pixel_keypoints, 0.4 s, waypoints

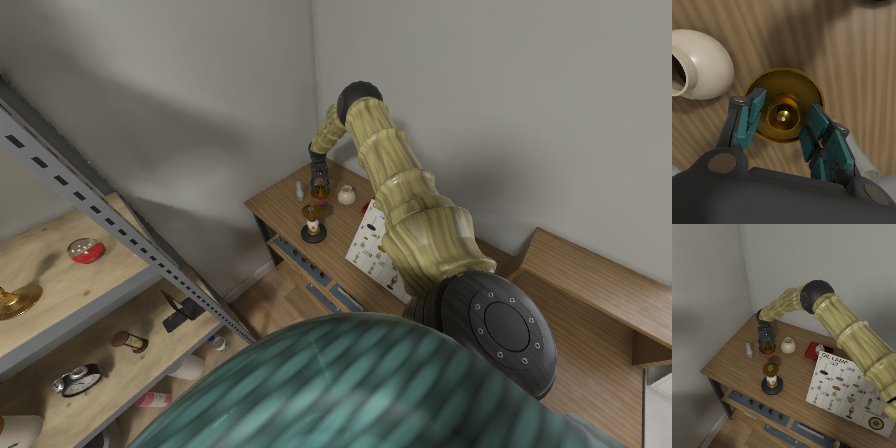R -84 -192 1196, -1 64 77, -98 13 -12, 56. Base. Head -39 50. Camera 878, 0 -65 -76

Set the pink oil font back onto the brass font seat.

R482417500488444498478446501 B500500500 E500500
